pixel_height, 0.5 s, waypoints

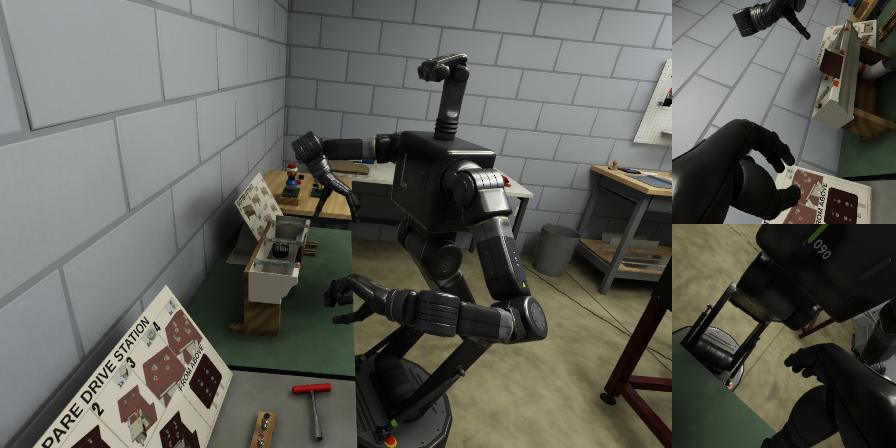R 38 424 1027, -2 99 -15, 99 4 9, 96, tips 15 -12 123, 21 105 124, 4 106 126, -13 107 122, -27 101 104. L 42 472 630, -70 71 10, 39 50 -77, 22, tips 15 -28 125, 24 -65 126, 6 -65 126, -10 -40 66, -22 -39 59. Base. Camera 772, 4 40 92, 100 -9 0

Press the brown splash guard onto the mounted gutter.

done
